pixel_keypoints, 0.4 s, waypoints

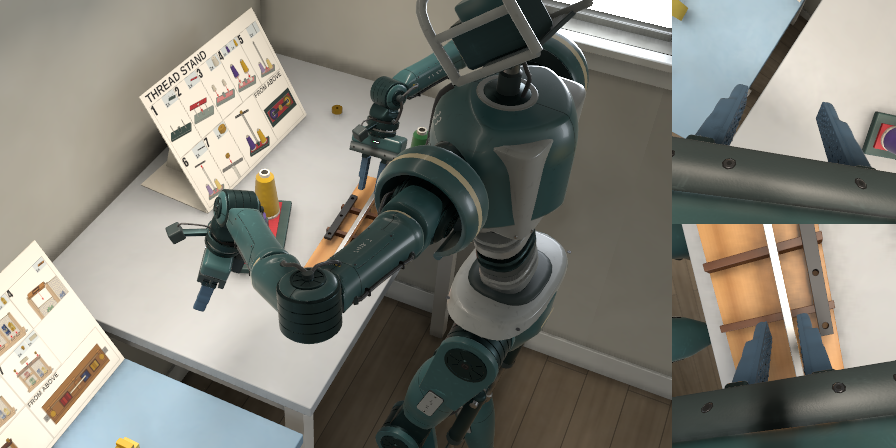R 74 -82 1998, -17 92 36, -91 -29 30, 26. L -232 113 1622, -35 66 67, 8 -69 72, 67. Base. Camera 1404, 1 -72 -69

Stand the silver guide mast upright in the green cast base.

R543364500543447500523438500 L385536493370574493362629493 B499500500
